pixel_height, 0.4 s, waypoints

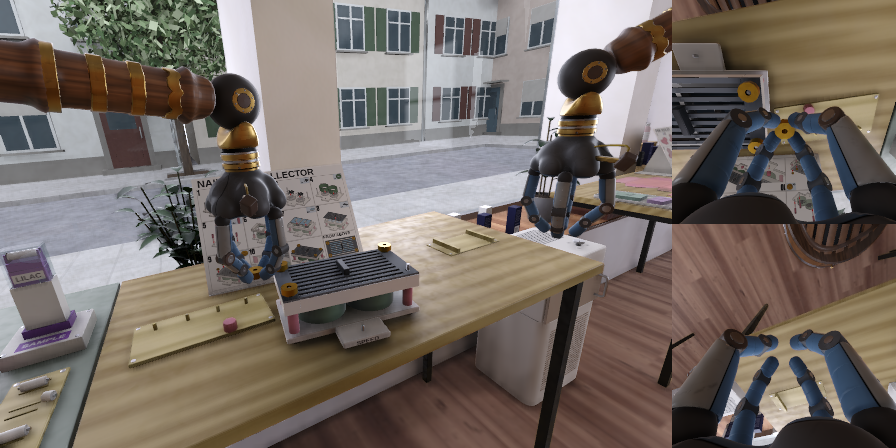R 444 231 616, 0 100 0, -77 0 64, 30, tips 0 -25 178, 25 0 179, 0 25 178, -25 0 179. L -160 248 524, -1 100 0, -45 -1 -89, 22, tips 0 22 178, 21 0 178, 0 -20 178, -21 0 178. Base. Camera 378, -2 31 95, 100 6 0

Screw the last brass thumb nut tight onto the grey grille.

R559225147500500500501t500500500i500500500m500500500r500500500 L302255145500440500485t500489494i485501492m501517491r517498491 B500500500
